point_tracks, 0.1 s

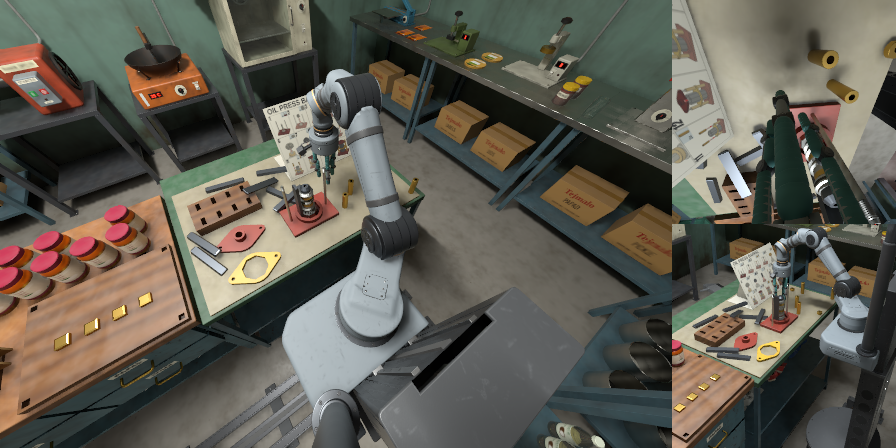R -39 -196 905, 1 55 84, 96 24 -17, 47. Base. Camera 746, 0 -55 -83
0: (323.9, 150.1, 0.804)
1: (317.6, 172.8, 0.910)
2: (333.4, 176.2, 0.899)
base: (0.000, 0.000, 0.000)

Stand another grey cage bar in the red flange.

0: (310.3, 153.0, 0.825)
1: (305.1, 175.3, 0.929)
2: (321.0, 177.4, 0.922)
